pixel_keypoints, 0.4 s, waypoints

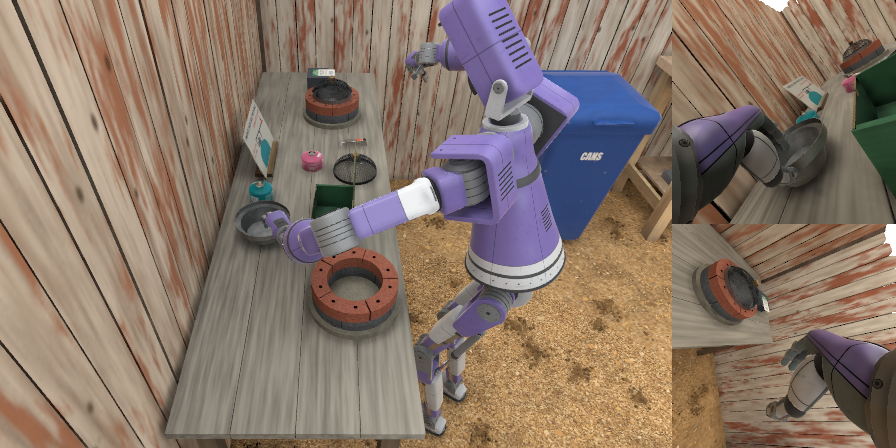R 328 -592 1849, 39 29 87, -59 -65 48, 62, tips 15 8 124, 21 85 126, 4 85 125, -12 85 122. L -191 19 1506, -27 32 91, 42 89 -19, 31, tips 15 -24 124, 21 -68 126, 4 -71 125, -12 -71 122. Base. Camera 1109, 1 -74 -67

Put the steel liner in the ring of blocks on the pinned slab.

R574249500589285498573268501t500500500i500500500r500500500 L447495509442520509438505507t499494500i500511499m500508500r500508500 B500500500
